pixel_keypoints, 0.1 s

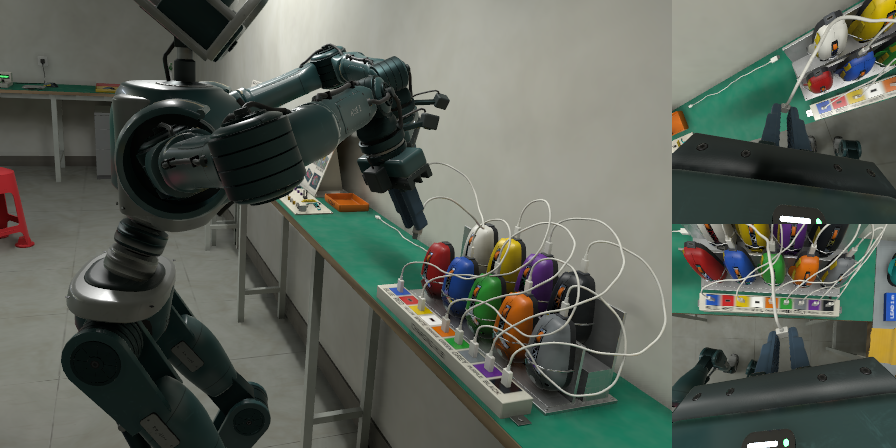R 125 -6 955, 39 83 39, 56 12 -82, 15. L 162 -110 1232, 31 80 52, -26 60 -76, 11. Base. Camera 1307, 7 -96 -28

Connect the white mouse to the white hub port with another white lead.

R551405495575501491583503503 L569345495586426496587418490 B500500500
